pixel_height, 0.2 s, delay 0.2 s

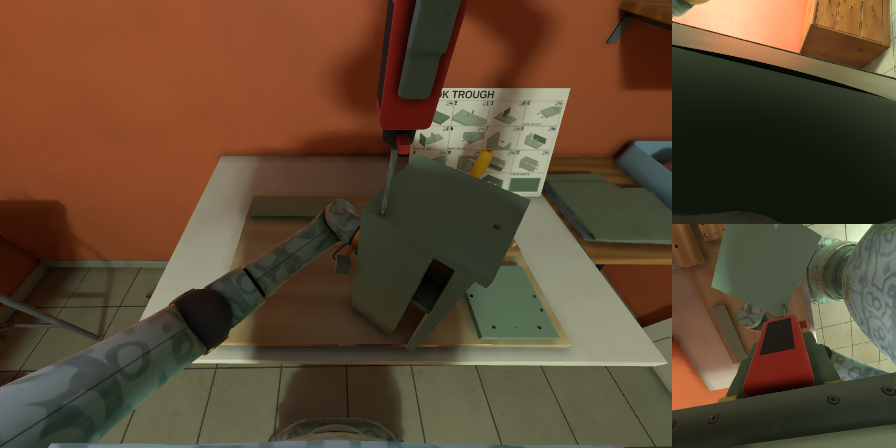R 54 66 209, -2 100 1, -2 1 -100, 42. L 164 390 201, 77 0 -64, 0 100 -1, 15. Base. Head 0 50. Camera 556, 0 77 64, 100 0 0

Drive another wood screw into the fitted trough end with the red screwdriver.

R405080477499501500490 L432281164499500499486 B500500500
